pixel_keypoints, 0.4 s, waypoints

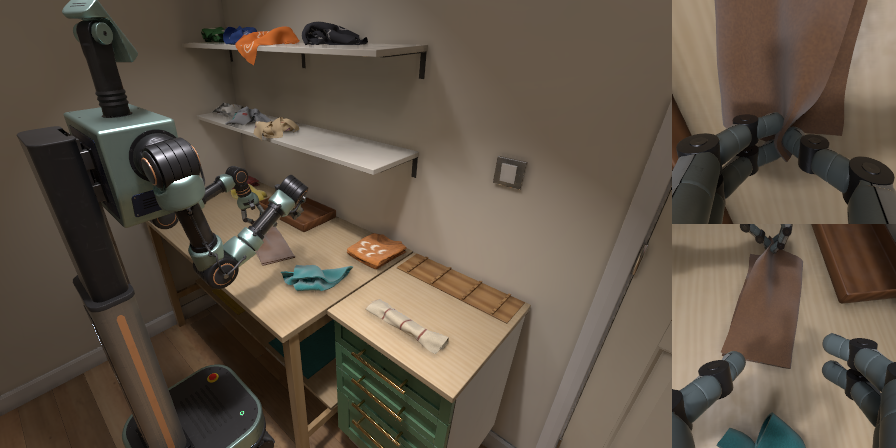R -186 -18 1334, -24 36 90, 80 -45 40, 59, tips 0 -39 146, 12 37 147, -12 37 147. L -342 -6 1609, 23 80 55, -87 42 -25, 0, tips 0 7 143, 12 -8 145, -12 -8 145. Base. Camera 816, -3 -88 -48

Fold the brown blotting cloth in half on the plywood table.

R452471500437499498458483501t500500500i500500500m500500500 L409471502418506504422502503t500481489i500516493m500516492 B500500500
